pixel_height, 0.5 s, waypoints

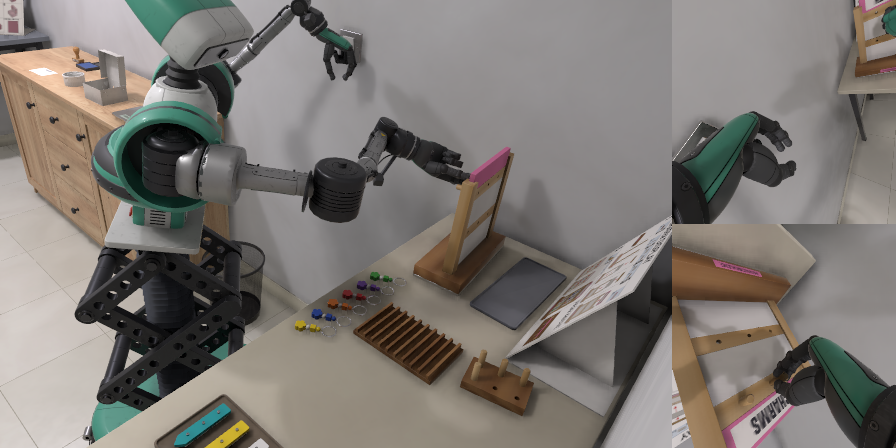R 340 510 1077, 82 2 -57, 46 57 68, 2, tips 15 37 124, 24 53 126, 6 56 125, -10 43 56, -22 42 51. L 35 407 1512, 7 100 -1, -99 6 -10, 21, tips 15 -29 124, 24 -65 125, 7 -65 125, -10 -40 66, -22 -39 59. Base. Camera 738, 3 52 85, 100 -6 0

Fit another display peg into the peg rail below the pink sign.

R470179227500500500498t502512496i498494497m500493497r500500500l500500500 L338074331500500500499t500500500i500500500m500500500r500500500l500500500 B500500500
